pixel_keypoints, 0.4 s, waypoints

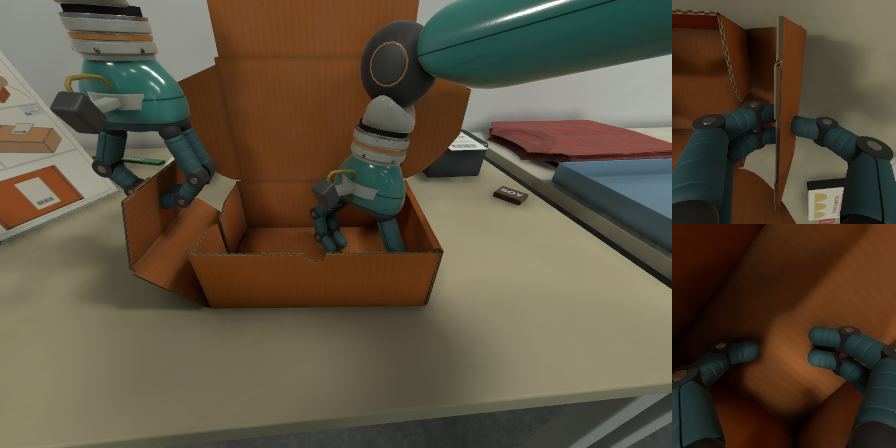R 20 51 373, -17 85 50, -72 -45 52, 43, tips 0 -31 130, 12 29 130, -12 29 130. L -195 -26 320, -4 82 57, -100 -4 -3, 0, tips 0 14 129, 12 -2 131, -12 -2 131. Base. Head 0 35. Camera 260, 0 -82 -57

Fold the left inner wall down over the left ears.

R534446516532581514496543517t500497505i500500500m500501500 L350267461362443466379446469t500491495i500509493m500509494 B500500500
